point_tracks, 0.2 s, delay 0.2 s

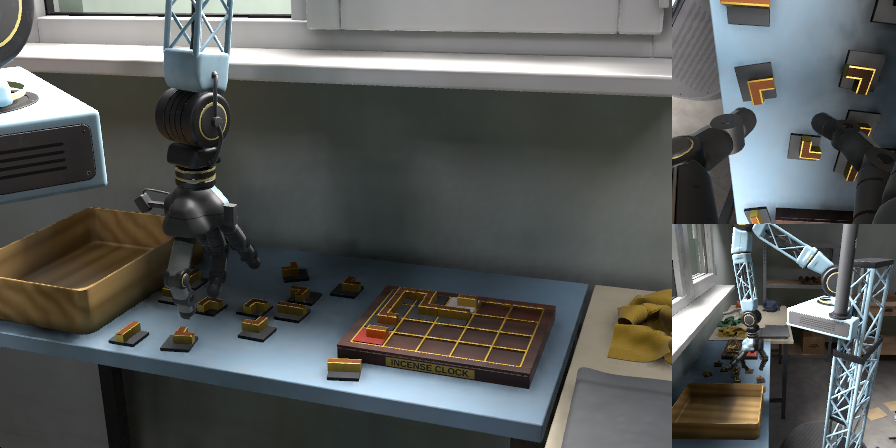R -209 107 1385, -1 94 33, 37 -30 88, 55, tips 0 -40 176, 30 124 157, 0 38 178, -30 124 157. Camera 624, -3 -94 -33
0: (196.5, 219.0, 1.346)
1: (187.2, 301.5, 1.353)
2: (211.4, 283.7, 1.418)
3: (0.000, -0.040, 0.176)
4: (0.030, 0.124, 0.157)
5: (0.000, 0.038, 0.178)
6: (-0.030, 0.124, 0.157)

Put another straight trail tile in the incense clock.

0: (129.7, 231.6, 1.355)
1: (122.2, 313.9, 1.359)
2: (149.5, 296.0, 1.425)
4: (0.030, 0.124, 0.158)
6: (-0.030, 0.124, 0.158)
